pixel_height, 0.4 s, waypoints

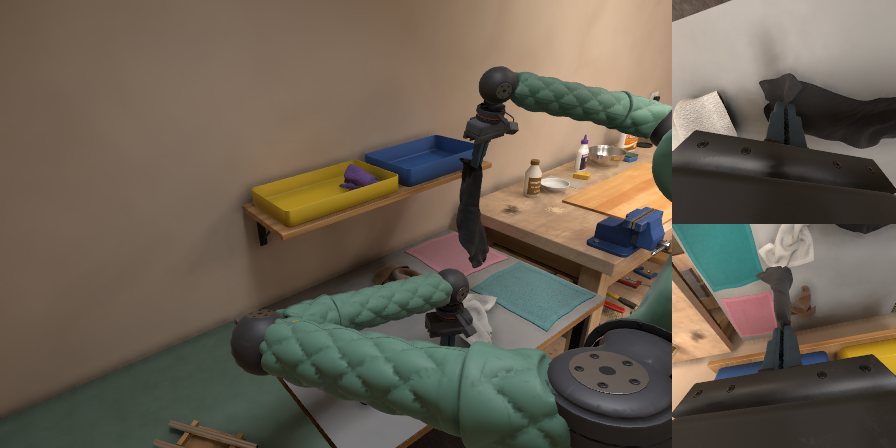R 357 388 1145, -12 98 17, -82 0 -58, 3. L 243 832 910, 0 100 1, -99 0 -13, 3. Camera 856, -3 43 90, 100 6 0

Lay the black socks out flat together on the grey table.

R476161468500500500501 L447352017500500500515
